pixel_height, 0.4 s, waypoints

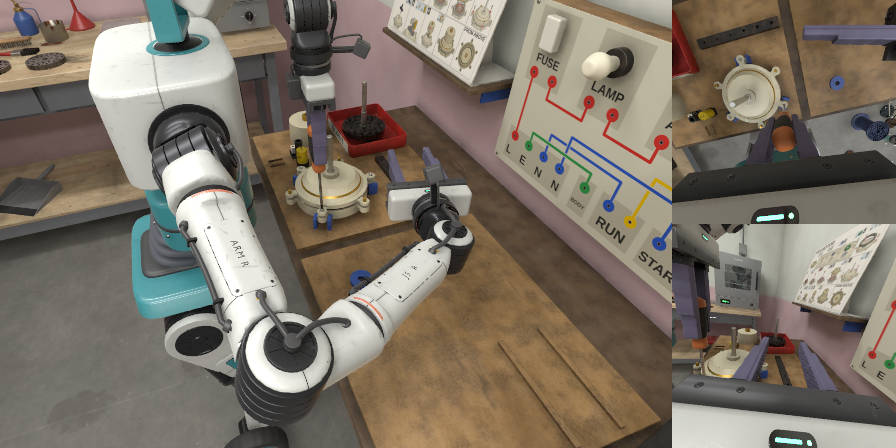R 128 441 675, -8 6 100, 100 -1 8, 56. L -45 442 697, 1 100 1, 24 0 -97, 29. Base. Camera 649, -2 67 74, 100 2 0

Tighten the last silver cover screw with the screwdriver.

R408155208 L318153203499600501471 B500500500
